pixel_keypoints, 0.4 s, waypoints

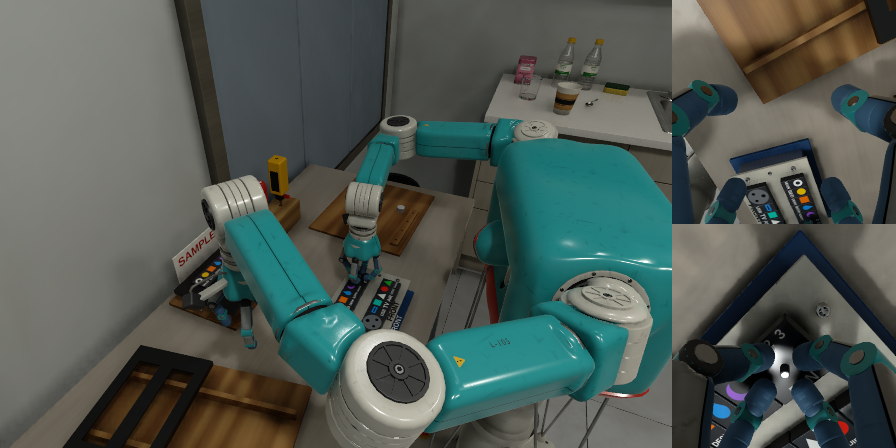R 57 120 997, -1 80 60, 91 25 -33, 19, tips 0 -17 122, 16 0 122, 0 16 121, -16 0 121. L -128 150 664, 1 81 59, -100 3 -3, 76, tips 0 45 123, 44 0 123, 0 -45 123, -44 0 123. Base. Camera 757, 0 -81 -59

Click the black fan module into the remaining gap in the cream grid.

R530489512516545513539554509t500491502i509500502m500510502r490500502 L408554500385641500449638500t500499500i500500500m500500500r500500500 B500500500
